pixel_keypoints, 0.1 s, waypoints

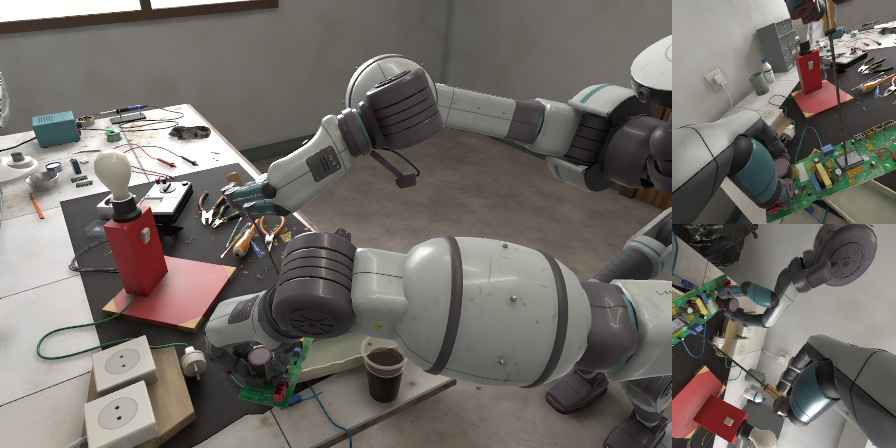R -129 -43 663, -77 11 62, -48 55 -69, 7, tips 22 41 153, 29 70 154, 6 67 153. L -106 194 654, 9 71 70, 97 8 -21, 26, tips 19 -33 153, 29 -79 154, 6 -80 154. Camera 603, -2 -85 -53

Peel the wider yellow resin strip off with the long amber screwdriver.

R474431498417447495409457501t504530488i500481491m500490496 L405631496435704501415699497t504469490i501520493m501512496
